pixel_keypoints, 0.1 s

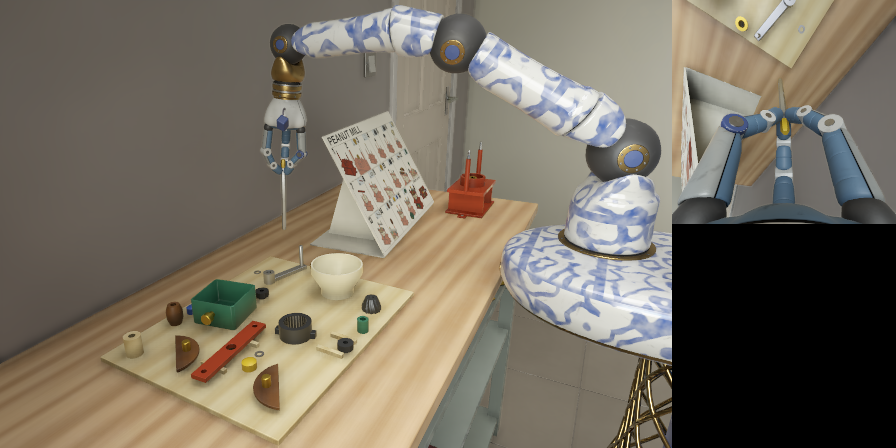R -113 -121 1065, -9 92 39, -87 -26 41, 3, tips 0 -10 146, 8 5 146, -8 4 146. Base. Camera 475, -2 -94 -35

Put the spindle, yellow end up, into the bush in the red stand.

R449322496450408498444406495t500514493i484488488m519489487
